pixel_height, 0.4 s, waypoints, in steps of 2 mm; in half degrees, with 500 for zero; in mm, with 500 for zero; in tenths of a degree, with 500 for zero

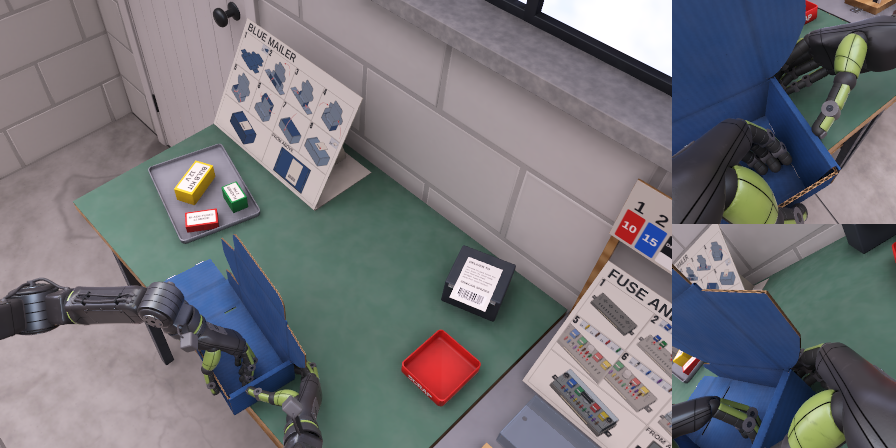R -117 1099 537, -71 37 60, 69 17 71, 92, tips 17 -7 124, 21 100 125, 4 99 125, -13 99 121, -28 99 105. L -204 1129 535, 2 88 -47, -88 -20 -42, 43, tips 15 -18 124, 22 -75 125, 4 -76 125, -12 -80 121, -28 -78 109. Base. Camera 2012, 0 77 64, 100 0 0

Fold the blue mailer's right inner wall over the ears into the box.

R272374454500501499485t494505501i500500500m500498500r500501500l500501500 L231386440499500501497t499496500i500499500m500499500r499503502l500500500 B500500500
